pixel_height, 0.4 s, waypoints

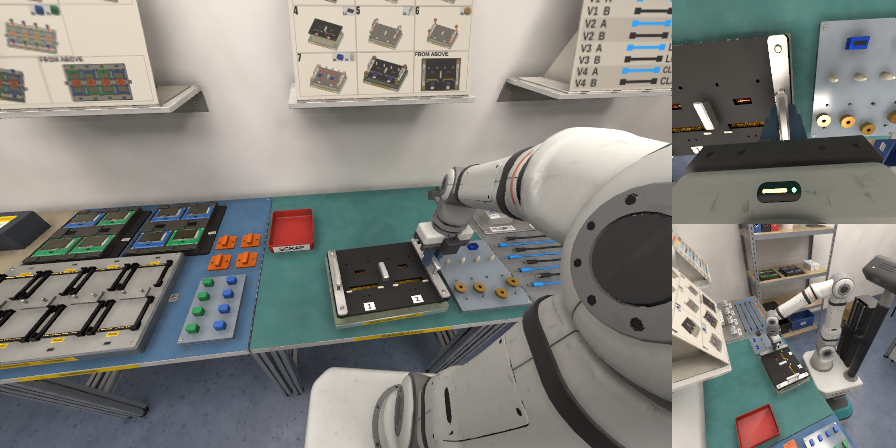R 243 461 357, 0 100 1, 99 0 16, 13. Base. Camera 549, 0 68 73, 100 0 0

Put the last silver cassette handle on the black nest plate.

R428261080499500500487 B501500500
